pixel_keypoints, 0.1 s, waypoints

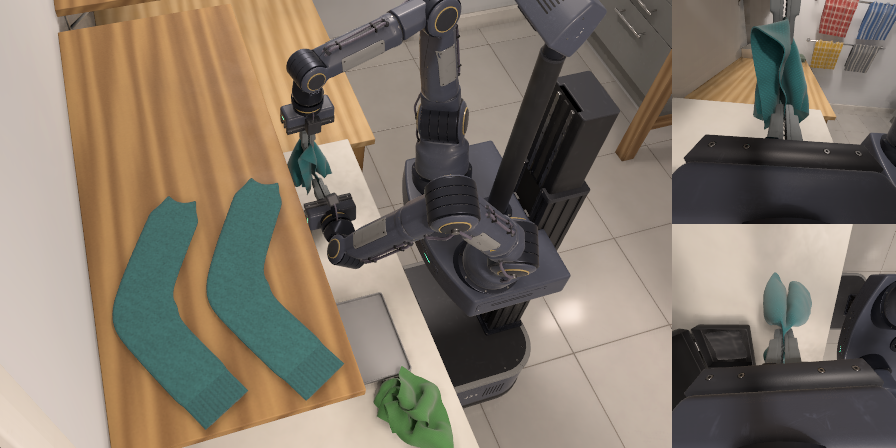R -66 -185 1592, -3 57 82, 92 -30 24, 3. L -42 -94 1638, -30 -69 66, 95 -23 19, 2. Base. Camera 1466, 3 -57 -82

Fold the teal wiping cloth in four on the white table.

R471324499464382499476376500 L498482478486438487480440487 B500500500
